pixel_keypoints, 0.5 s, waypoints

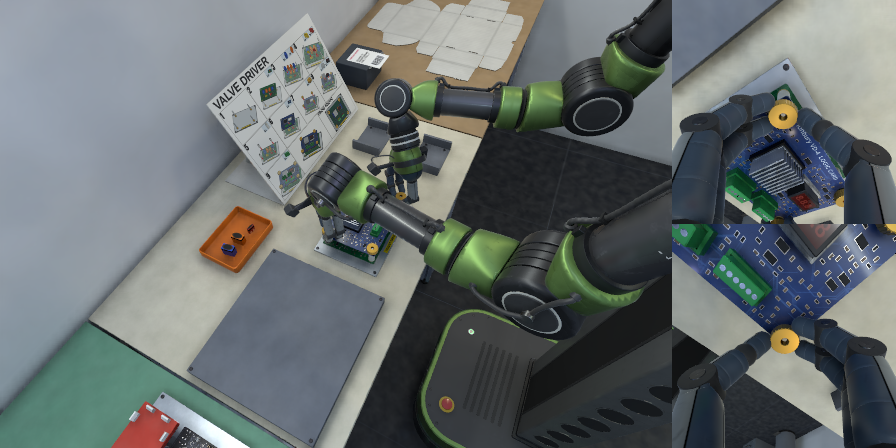R 153 -68 925, 4 58 81, -38 -74 55, 17, tips 0 -19 146, 12 15 147, -12 16 147. L -19 9 879, 5 59 81, -42 -73 55, 18, tips 0 19 146, 12 -16 147, -12 -16 147. Base. Camera 766, -5 -58 -81

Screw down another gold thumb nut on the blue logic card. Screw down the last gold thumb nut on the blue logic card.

R568401500561459507566452493t500518493i500488495m500486495 L487453499494500493488509507t500480492i500513495m500511495 B500500500
